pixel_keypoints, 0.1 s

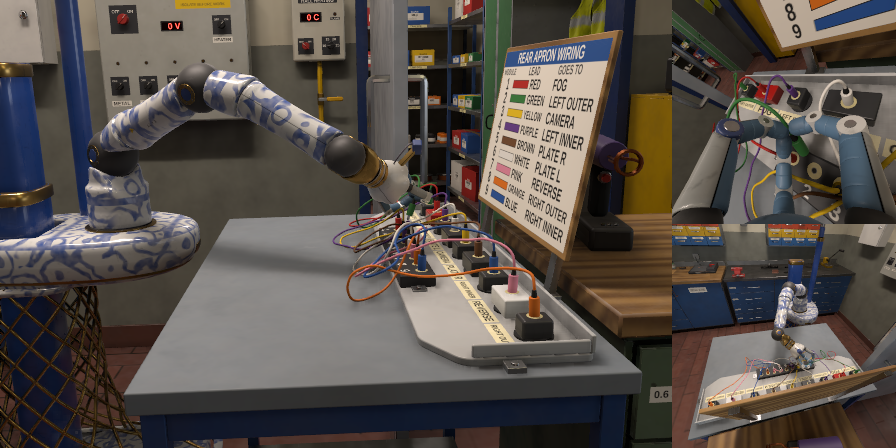R 167 -56 1330, 60 26 76, 7 92 -37, 3, tips 0 -3 132, 12 8 132, -10 6 131. Base. Camera 1203, -3 -97 -22

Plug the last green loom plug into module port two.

R542442494573462493574473495t500502499i497498498m501500499 B500500500
